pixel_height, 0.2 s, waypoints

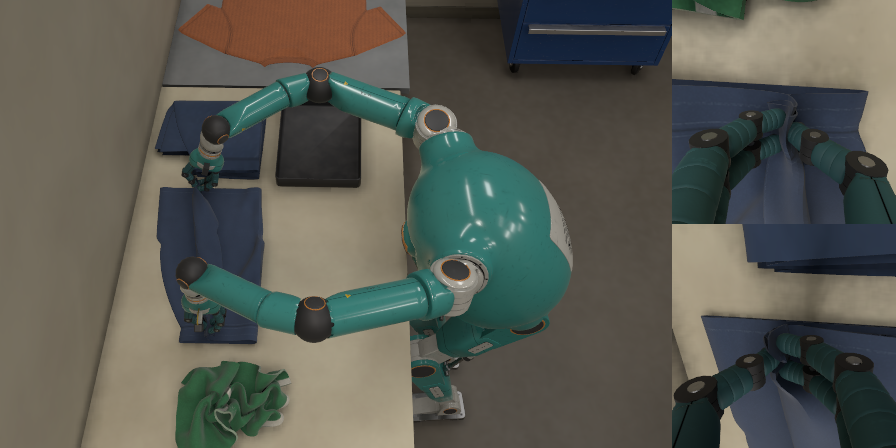R -378 1605 1285, -32 95 1, 95 32 0, 0, tips 0 -11 144, 12 2 146, -12 3 143. L -310 1612 854, 1 100 -1, -100 1 1, 0, tips 0 10 145, 12 -6 147, -12 -7 146. Base. Camera 1651, 0 81 58, 100 0 0

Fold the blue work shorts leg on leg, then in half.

R196185038500500501500t500524486i500481489m500486492 L206325036500500500500t500472483i500522488m500520490 B500500500
